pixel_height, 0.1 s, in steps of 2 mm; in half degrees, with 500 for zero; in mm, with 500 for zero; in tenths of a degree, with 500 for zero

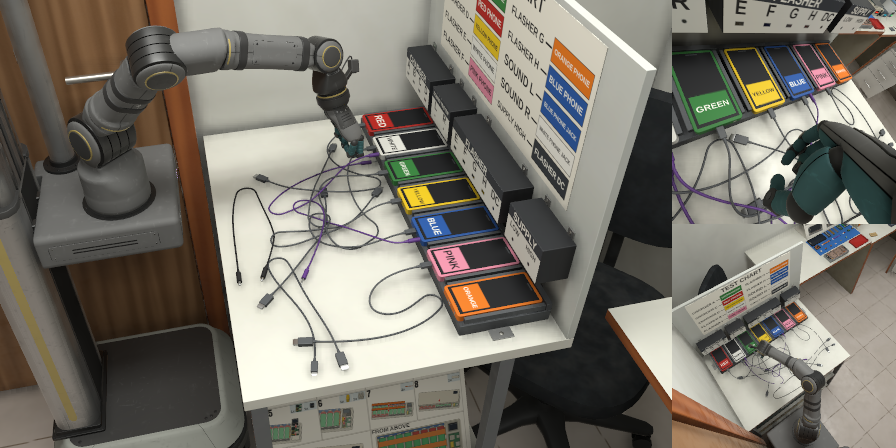R 9 832 1215, -12 92 37, 54 38 -75, 6, tips 14 26 90, 15 53 91, 5 36 62. Base. Camera 1760, -1 65 76, 100 1 0

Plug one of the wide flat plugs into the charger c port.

R338141459489471488501t500500500i500500500m500500500
